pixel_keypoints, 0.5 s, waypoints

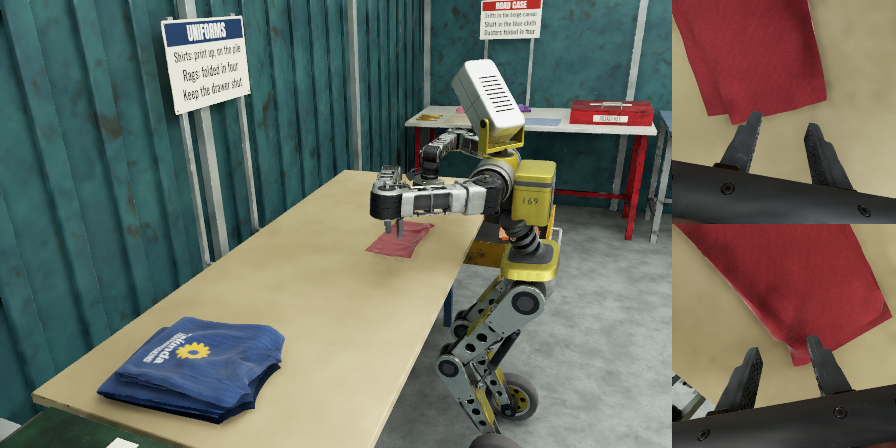R 332 -55 1999, -5 94 34, -64 -29 71, 45. L 196 28 1814, 9 89 45, 63 29 -71, 43. Base. Camera 1620, -5 -93 -37

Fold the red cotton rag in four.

R588437482589489479580478490 L545464510552518502544506513 B500500500
